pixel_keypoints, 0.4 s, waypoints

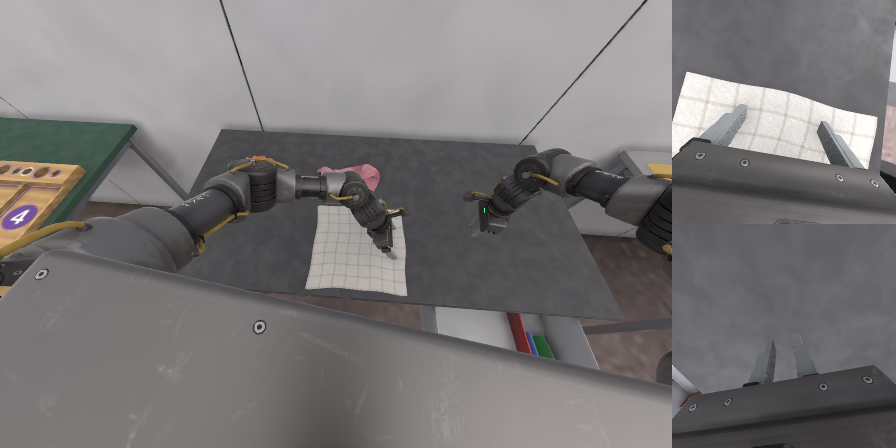R 465 18 755, 0 50 87, 24 -84 48, 24. L 192 59 756, 51 46 72, -7 86 -50, 99. Base. Head 12 60. Camera 1524, 0 -50 -87

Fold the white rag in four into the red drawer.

R643471514624509512624492512 L527483509537529526537493511 B500500501
